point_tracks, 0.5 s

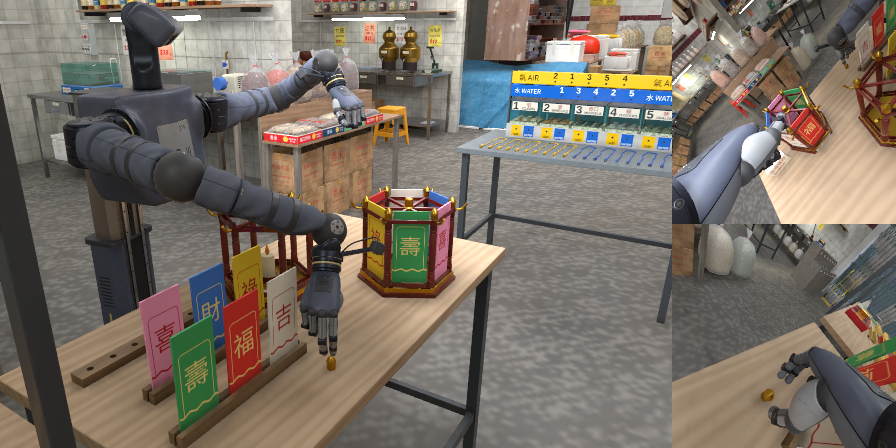R -11 232 1096, 1 94 34, -13 34 -93, 40, tips 14 19 124, 24 74 125, 7 74 126, -10 40 66, -21 39 60. L 25 -257 1593, 1 94 34, -62 -26 74, 0, tips 55 -100 78, 23 -50 65, 5 -50 69, -12 -47 64, -29 -47 62. Base. Camera 652, -1 -94 -34
0: (328.8, 285.6, 1.055)
1: (331.6, 332.4, 1.124)
2: (327.5, 348.6, 1.068)
3: (0.014, 0.019, 0.124)
4: (0.024, 0.074, 0.125)
5: (0.007, 0.074, 0.126)
6: (-0.010, 0.040, 0.066)
7: (-0.021, 0.039, 0.060)
10: (343.3, 91.0, 1.552)
11: (341.4, 133.1, 1.600)
12: (345.8, 134.1, 1.586)
13: (0.055, -0.100, 0.078)
14: (0.023, -0.050, 0.065)
15: (0.005, -0.050, 0.069)
16: (-0.012, -0.047, 0.064)
17: (-0.029, -0.047, 0.062)
base: (0.000, 0.000, 0.000)

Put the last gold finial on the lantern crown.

0: (329.3, 289.3, 1.058)
1: (332.0, 336.5, 1.124)
2: (328.3, 351.3, 1.073)
3: (0.015, 0.024, 0.124)
4: (0.024, 0.069, 0.125)
5: (0.007, 0.069, 0.126)
6: (-0.010, 0.040, 0.065)
10: (343.3, 91.0, 1.552)
11: (341.4, 133.1, 1.600)
12: (345.8, 134.0, 1.586)
14: (0.023, -0.050, 0.064)
15: (0.005, -0.050, 0.067)
16: (-0.012, -0.047, 0.062)
17: (-0.029, -0.047, 0.063)
